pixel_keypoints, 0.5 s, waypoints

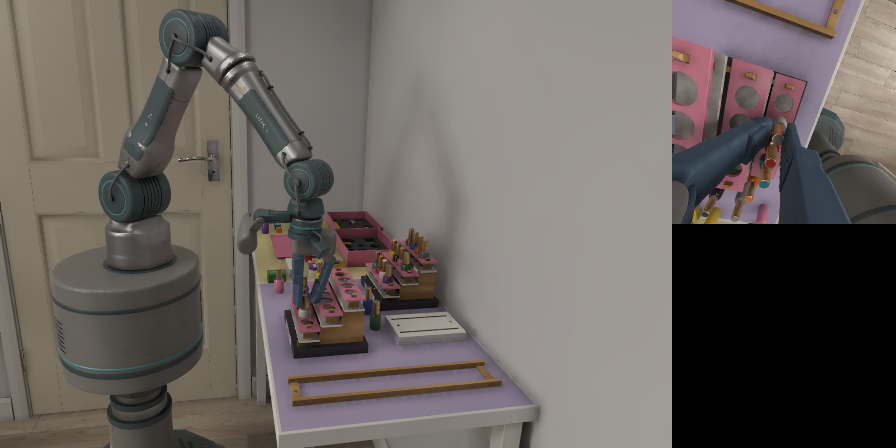R -71 153 1027, -8 96 27, -98 -2 -21, 17. Base. Camera 1305, 3 -96 -28

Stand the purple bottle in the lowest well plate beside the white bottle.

R466499507472583506454584506 B500500500
